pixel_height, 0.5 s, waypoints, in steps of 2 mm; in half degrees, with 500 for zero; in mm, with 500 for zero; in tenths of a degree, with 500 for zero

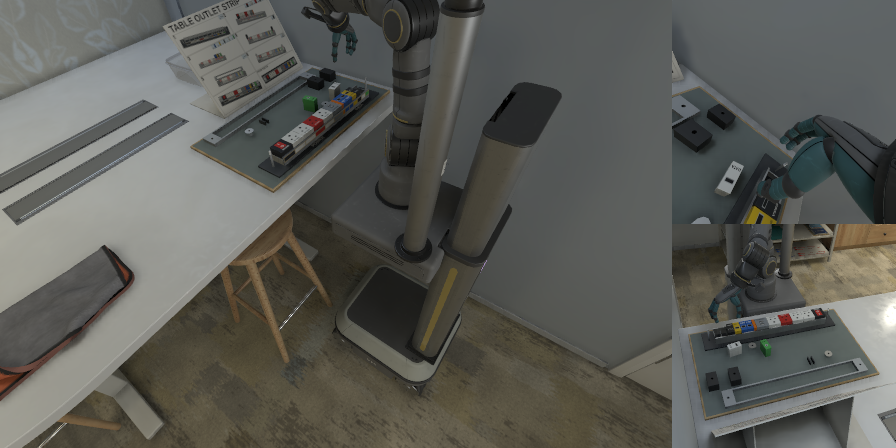R -9 450 1061, -14 99 7, 63 3 78, 56, tips 13 5 104, 17 74 105, 4 74 105. Base. Camera 1607, -5 77 64, 100 6 0

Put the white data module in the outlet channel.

R333079537493477483501t500500500i500500500m500500500 B500500500
